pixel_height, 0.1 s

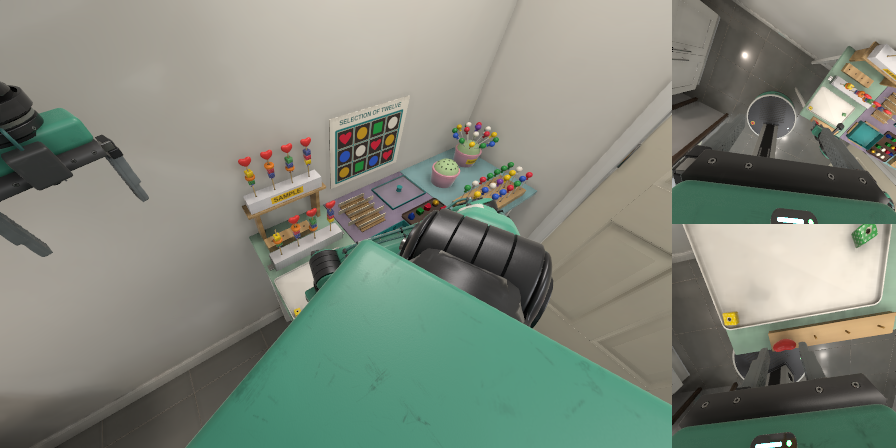R -21 712 304, 0 100 0, 84 0 54, 43. L -323 248 230, 0 100 0, 59 0 80, 110. Camera 774, 0 75 66, 100 0 0

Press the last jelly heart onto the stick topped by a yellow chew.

R328308044 L092215526
